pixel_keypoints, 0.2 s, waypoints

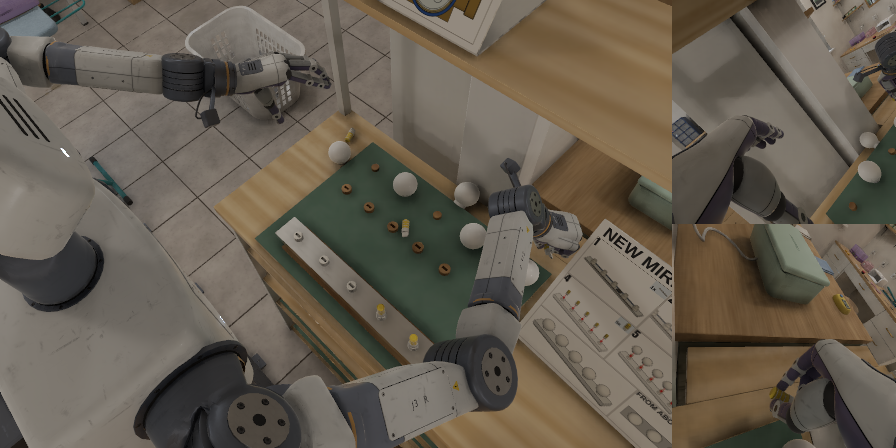R 428 39 1054, 11 47 88, 99 -12 -6, 2, tips 15 35 124, 16 59 125, 7 44 66, -10 40 59, -21 41 53. L -66 -236 995, 58 30 76, -77 51 39, 96, tips 15 12 123, 21 -106 124, 4 -106 125, -13 -107 122, -28 -104 102. Base. Camera 1022, -12 -51 -85

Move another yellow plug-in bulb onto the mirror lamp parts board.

R725484500705528500713526500t501512496i502488496m500500498r500501498l500501498 L421266499 B500501500
